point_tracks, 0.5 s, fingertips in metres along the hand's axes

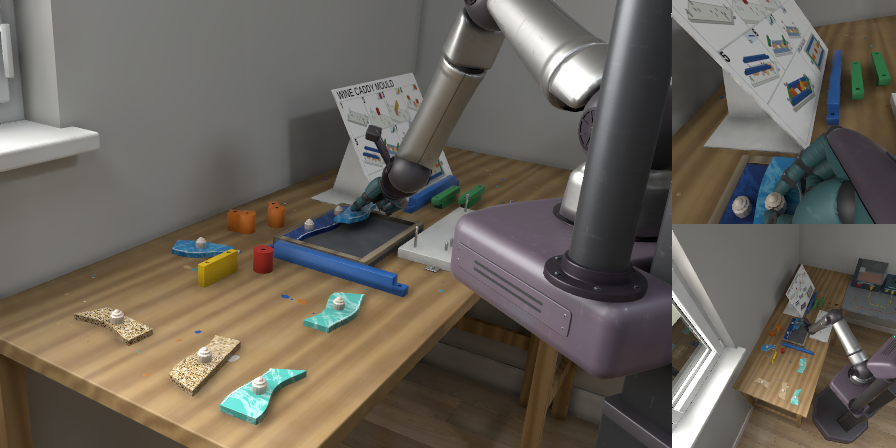R 52 -41 1459, -65 46 60, 56 -25 79, 7, tips 15 30 124, 16 59 126, 7 45 63, -10 43 56, -22 42 51. Camera 522, 6 -94 -35
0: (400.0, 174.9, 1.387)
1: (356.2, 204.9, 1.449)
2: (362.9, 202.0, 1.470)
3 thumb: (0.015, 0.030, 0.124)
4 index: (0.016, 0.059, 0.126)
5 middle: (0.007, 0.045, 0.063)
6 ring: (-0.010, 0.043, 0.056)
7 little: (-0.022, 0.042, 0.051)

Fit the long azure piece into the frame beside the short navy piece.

0: (399.7, 176.2, 1.387)
1: (356.8, 205.8, 1.452)
2: (361.8, 203.6, 1.468)
3 thumb: (0.016, 0.035, 0.123)
4 index: (0.016, 0.055, 0.125)
5 middle: (0.007, 0.044, 0.067)
6 ring: (-0.010, 0.042, 0.059)
7 little: (-0.021, 0.040, 0.054)
